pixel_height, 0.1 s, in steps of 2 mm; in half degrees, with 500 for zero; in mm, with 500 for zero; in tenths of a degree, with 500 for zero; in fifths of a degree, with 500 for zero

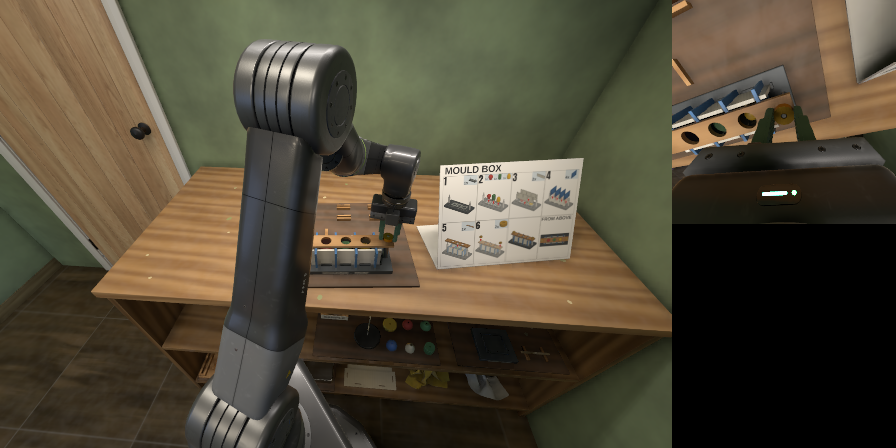R 145 528 537, -1 100 0, 97 1 -23, 27. Base. Head -34 42. Camera 1489, 0 67 74, 100 0 0

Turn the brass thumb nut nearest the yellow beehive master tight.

R387235481500500500510 B500500500
